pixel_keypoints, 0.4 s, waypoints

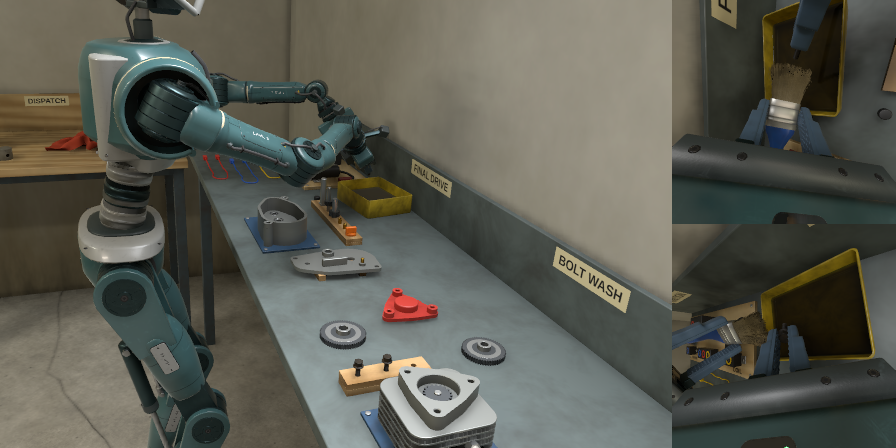R 86 -162 1720, 28 40 87, 45 75 -49, 12. L 56 -215 1795, 54 82 21, -84 54 3, 38. Base. Camera 606, 5 -93 -37

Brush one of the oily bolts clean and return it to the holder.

R518381500527410498531417502 L499346494514405494528391494
